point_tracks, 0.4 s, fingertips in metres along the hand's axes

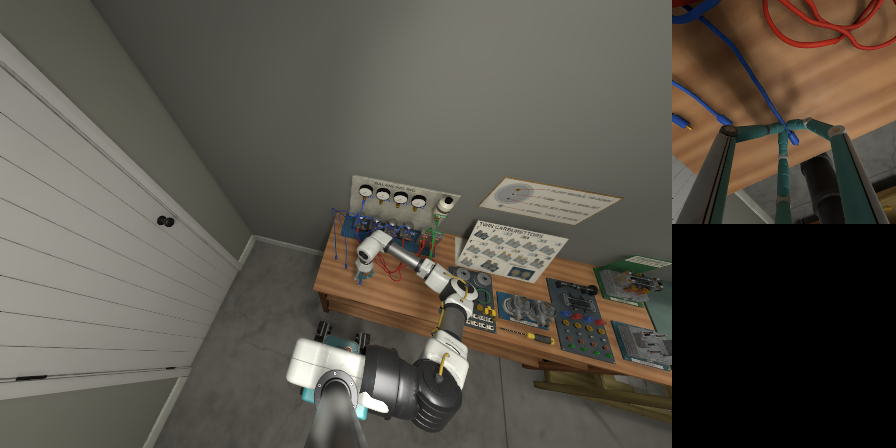R 129 276 1162, -2 59 81, 29 78 -56, 2, tips 0 -6 198, 10 5 200, -5 1 200. Base. Camera 1183, 0 -51 -86
0: (362.6, 266.2, 1.065)
1: (359.2, 274.2, 1.168)
2: (360.7, 278.1, 1.156)
3 thumb: (0.000, -0.006, 0.198)
4 index: (0.010, 0.005, 0.200)
5 middle: (-0.005, 0.001, 0.200)
base: (0.000, 0.000, 0.000)

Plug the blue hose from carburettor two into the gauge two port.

0: (363.5, 264.3, 1.055)
1: (359.1, 269.1, 1.169)
2: (362.1, 279.5, 1.137)
3 thumb: (0.000, 0.017, 0.188)
4 index: (-0.024, -0.014, 0.182)
5 middle: (0.027, -0.016, 0.182)
